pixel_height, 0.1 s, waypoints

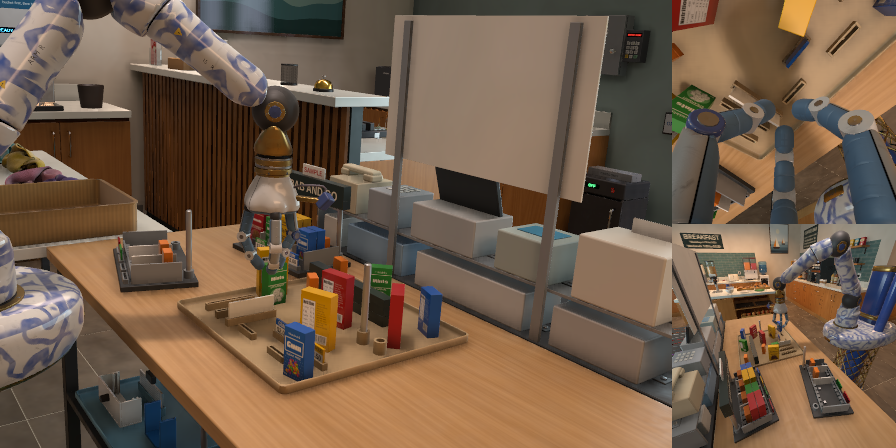R -91 359 1096, -1 100 0, -71 -1 -70, 18, tips 0 -17 146, 15 8 147, -14 9 146. Base. Camera 491, 1 25 97, 100 -5 0

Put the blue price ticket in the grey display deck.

R279298076499517499499t500500500i499500500m500500500 B501500500
